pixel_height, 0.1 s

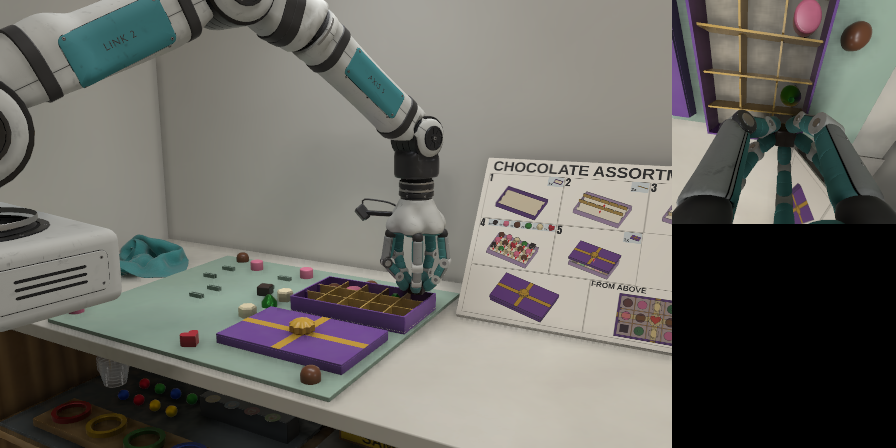R 135 337 1064, 0 100 0, 97 0 25, 26, tips 0 -20 146, 17 -6 146, 13 16 146, -12 17 147, -17 -6 147. Base. Camera 401, 0 21 98, 100 1 0

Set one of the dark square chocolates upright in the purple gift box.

R414281063500502500485t500508496i493505496m491490494r507490494l513505493 B500500500
